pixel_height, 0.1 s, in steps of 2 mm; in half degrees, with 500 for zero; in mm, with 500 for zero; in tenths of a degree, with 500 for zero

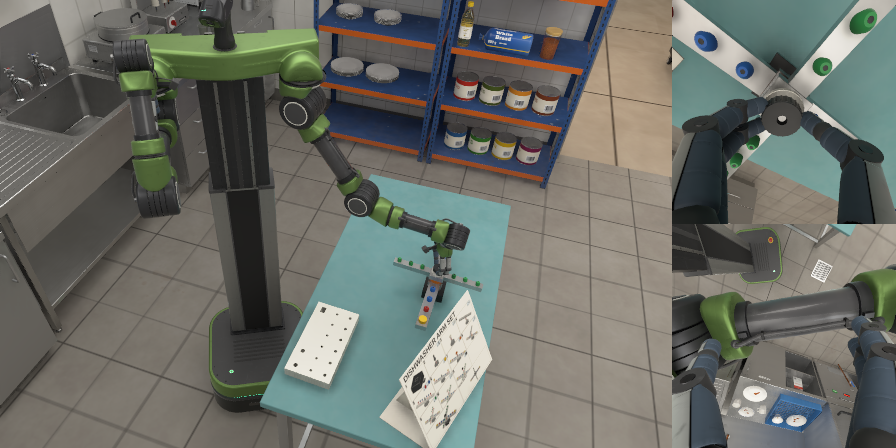R -468 793 1252, 0 100 0, 16 0 -99, 126, tips 0 -75 146, 12 74 147, -12 74 147. L 425 1454 1359, 0 100 1, -21 -1 98, 31, tips 0 24 145, 12 -24 146, -12 -24 146. Base. Camera 2451, 2 68 74, 100 -3 0

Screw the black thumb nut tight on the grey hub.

R153122829 L438266499500503500485t500491497i500508498m500509498 B500500500
